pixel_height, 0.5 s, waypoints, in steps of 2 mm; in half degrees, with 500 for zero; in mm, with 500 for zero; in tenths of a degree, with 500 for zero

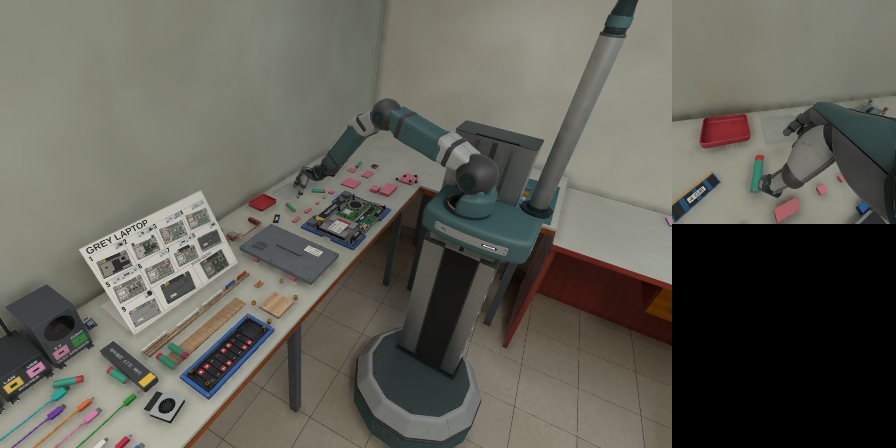R -125 844 1416, -47 88 -10, -25 -3 97, 49, tips 15 3 124, 15 90 126, 6 44 74. Base. Camera 1737, 3 58 81, 100 -5 0

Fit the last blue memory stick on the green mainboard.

R290192447523462477478t501515485i501485483m500500500 B500500500
